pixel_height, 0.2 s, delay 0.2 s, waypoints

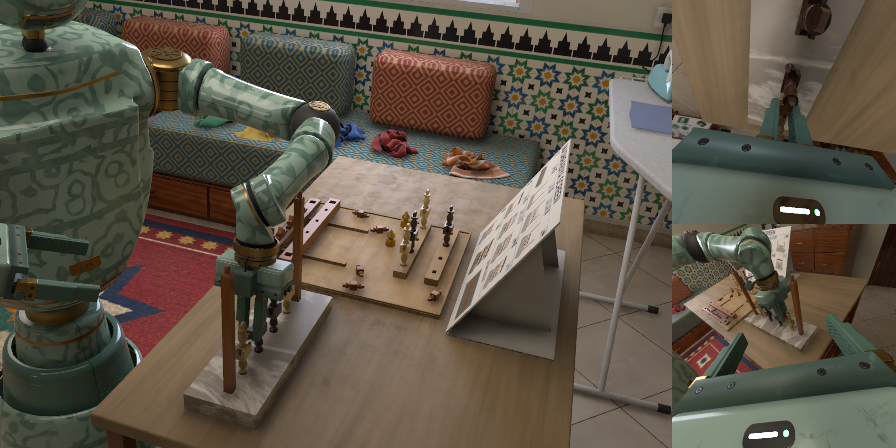R -304 488 777, 86 33 38, 40 0 -91, 110. L -98 660 891, -4 99 -15, 95 -1 -33, 14. Base. Camera 752, 3 46 89, 100 -6 0

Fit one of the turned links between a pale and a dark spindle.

R082268263501499500500 L251333084509499498486 B500500500
